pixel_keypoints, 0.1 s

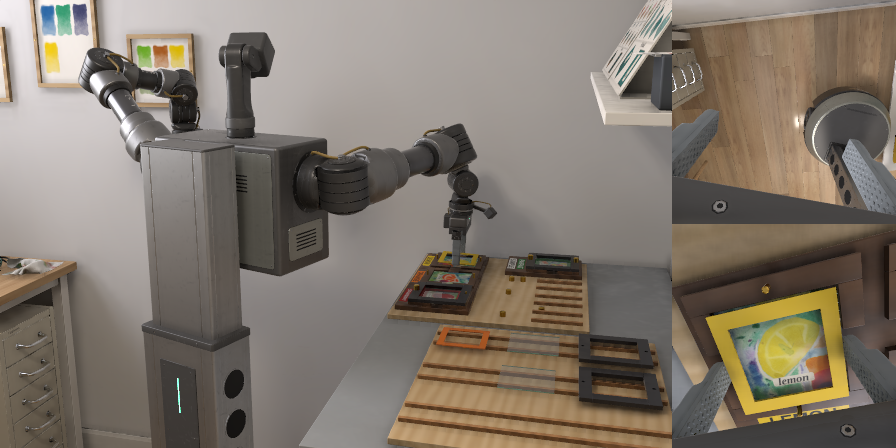R 341 85 2197, -1 96 28, -28 26 -92, 99. L -439 -125 2331, 1 97 23, 82 12 -56, 110. Base. Camera 650, -1 -97 -23

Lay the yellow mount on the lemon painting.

R623483500624537498619555502 L349375500 B500500500
